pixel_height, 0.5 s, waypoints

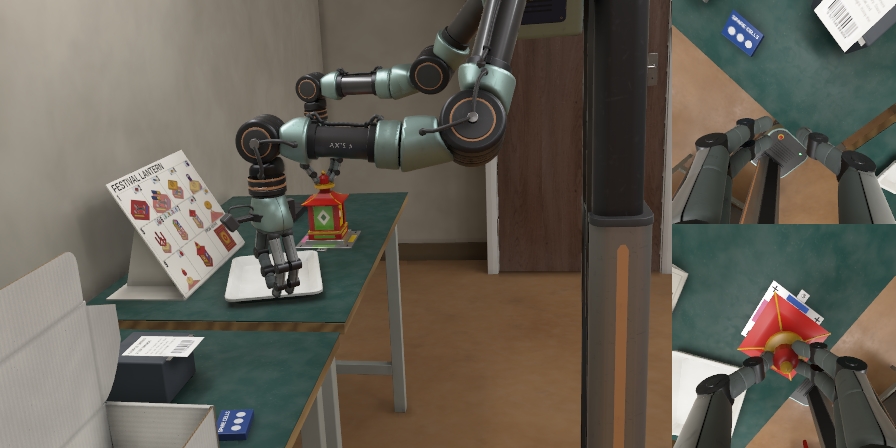R -64 408 1985, 3 100 3, 90 -4 44, 18, tips 0 -18 145, 12 16 146, -12 18 146. L -125 411 1181, 0 100 0, -51 0 86, 26, tips 0 22 146, 12 -20 146, -12 -20 146. Base. Camera 583, -2 26 97, 100 7 0

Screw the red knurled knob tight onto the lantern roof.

R322176176500571500509t500495500i500505500m500505500 L276282173500500500501t500500500i500500500m500500500 B500500500
